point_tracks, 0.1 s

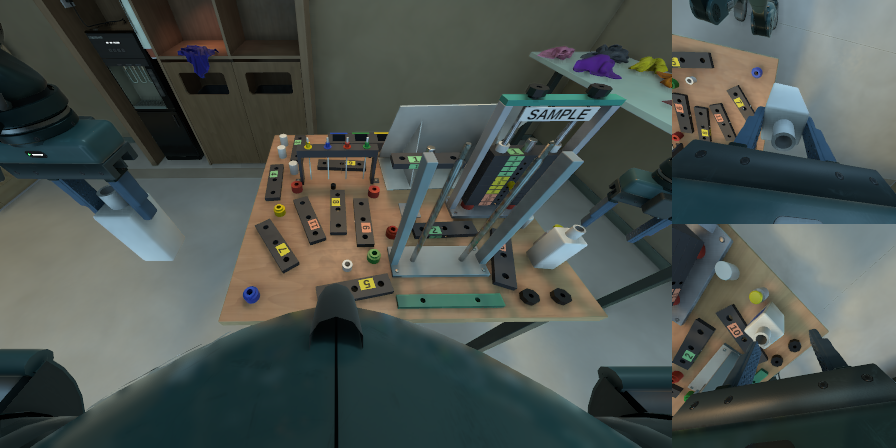R 580 8 490, -1 64 77, 85 41 -34, 68. L -300 -21 330, 0 64 77, -100 -1 0, 51. Base. Head 0 50. Camera 548, 0 -64 -77
0: (673.5, 182.9, 0.398)
1: (584.4, 218.3, 0.505)
2: (636.5, 235.8, 0.476)
10: (41.8, 128.2, 0.237)
11: (99.1, 208.2, 0.330)
12: (148.6, 208.7, 0.330)
base: (0.000, 0.000, 0.000)
head: (0.001, 0.873)

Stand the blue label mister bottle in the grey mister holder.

0: (654.6, 177.5, 0.407)
1: (572.1, 217.9, 0.506)
2: (618.5, 225.3, 0.493)
10: (40.7, 127.4, 0.237)
11: (99.7, 207.7, 0.330)
12: (147.1, 208.2, 0.329)
